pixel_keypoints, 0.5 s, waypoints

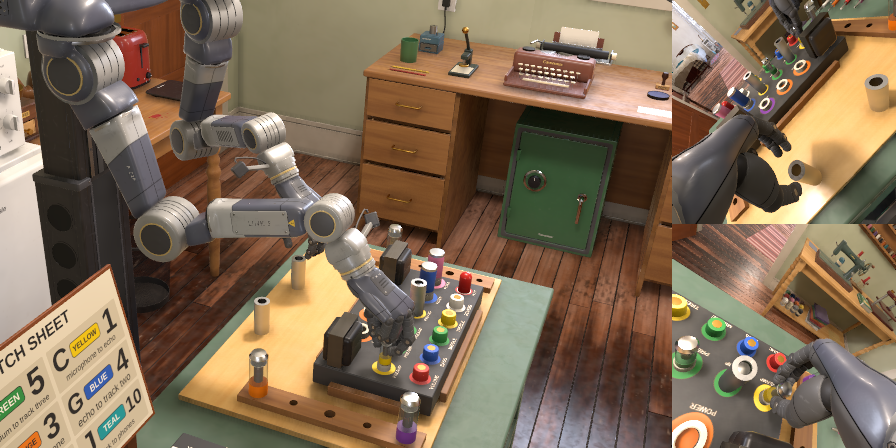R 85 198 1380, -6 89 46, 87 27 -41, 13, tips 15 32 124, 24 59 125, 6 60 124, -10 43 56, -22 42 51. L -72 45 1659, -6 89 46, -80 -31 51, 41, tips 15 -19 124, 24 -75 125, 6 -75 125, -10 -40 66, -21 -39 59. Base. Camera 1754, 6 -89 -46

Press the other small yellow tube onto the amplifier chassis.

R552598508540686506550692510t504535484i497482493m499485493r499500501l500500501 L466451500451525500475540500t500500500i500500500m500500500l500500500
